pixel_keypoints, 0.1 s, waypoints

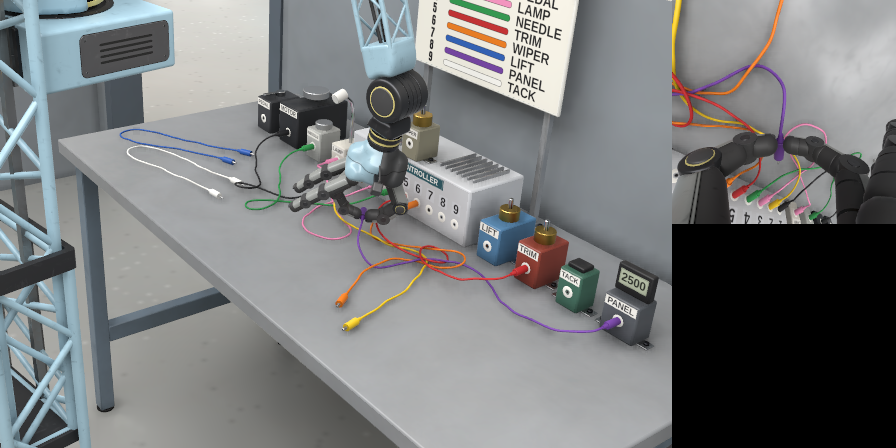R 46 -13 1802, -22 76 61, -97 -23 -6, 6, tips 0 -20 157, 30 126 156, 0 9 159, -30 126 155. Camera 866, 4 -89 -45

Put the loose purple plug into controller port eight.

R549417498541492499532485502t500510495i500501499m500481487r500500500
